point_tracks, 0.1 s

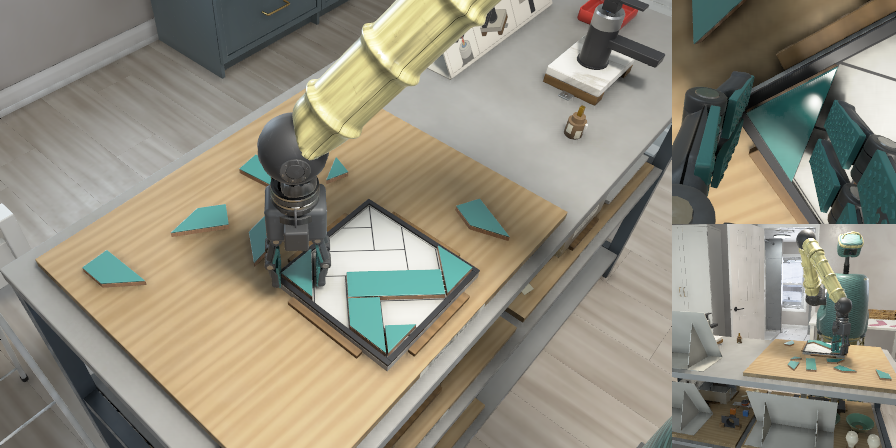R -56 63 963, -2 67 74, 100 -3 5, 52. Base. Camera 1675, 2 -67 -74
0: (295.0, 210.0, 0.874)
1: (272.8, 266.4, 0.962)
2: (321.8, 265.0, 0.965)
base: (0.000, 0.000, 0.000)

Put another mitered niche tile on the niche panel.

0: (293.6, 204.9, 0.867)
1: (270.1, 262.2, 0.954)
2: (322.2, 260.7, 0.958)
